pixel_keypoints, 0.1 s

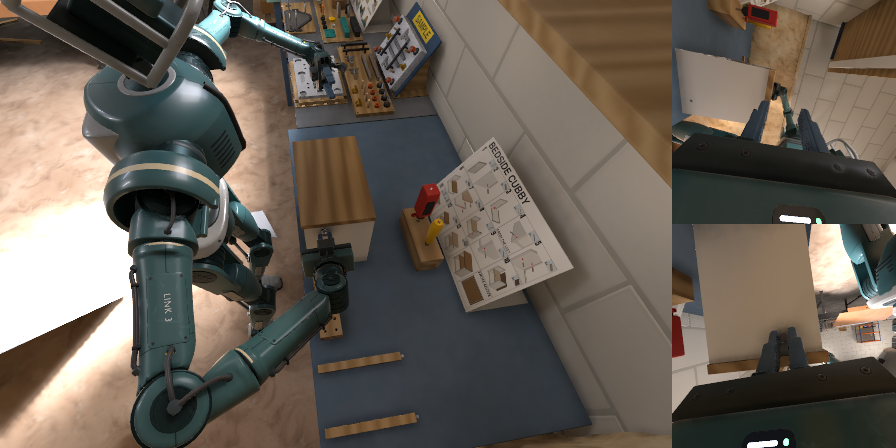R -27 35 775, -9 -46 88, -99 15 -3, 12. L -15 -434 995, 29 80 -52, 0 -54 -84, 42. Base. Camera 1712, 1 -53 -85

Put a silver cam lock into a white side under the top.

R492560501492518501484520501
